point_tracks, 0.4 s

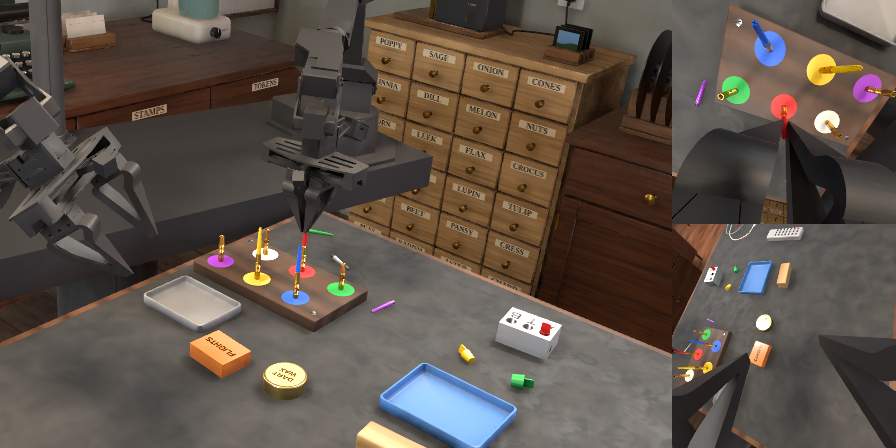R -202 23 837, 56 74 36, -18 53 -83, 66. L -41 -1 1179, -10 90 42, -84 -31 45, 3. Camera 597, 10 -90 -42
0: (48.3, 152.7, 0.794)
1: (147.1, 223.4, 0.872)
2: (114.0, 271.9, 0.801)
10: (313.6, 141.2, 1.128)
11: (298.7, 219.8, 1.184)
12: (312.6, 224.9, 1.174)

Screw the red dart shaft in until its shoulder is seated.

0: (48.1, 152.9, 0.794)
1: (147.1, 223.6, 0.872)
2: (113.9, 272.1, 0.801)
10: (314.1, 141.3, 1.128)
11: (304.9, 219.3, 1.188)
12: (306.7, 225.5, 1.170)
